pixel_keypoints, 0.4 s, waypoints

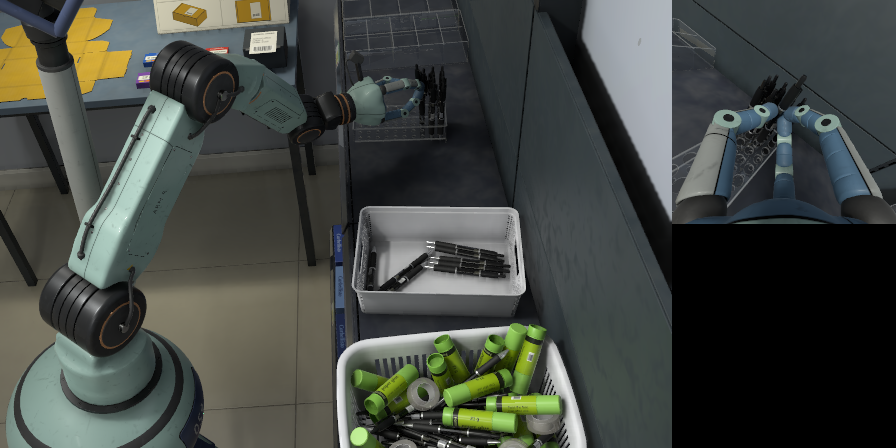R 161 -271 1534, 90 -29 32, 43 62 -66, 5, tips 0 -17 146, 6 5 147, -5 4 146. Base. Camera 1012, -8 -71 -69

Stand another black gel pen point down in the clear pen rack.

R529326507579306508584313511t500507497i491494494m508495495 B500500500
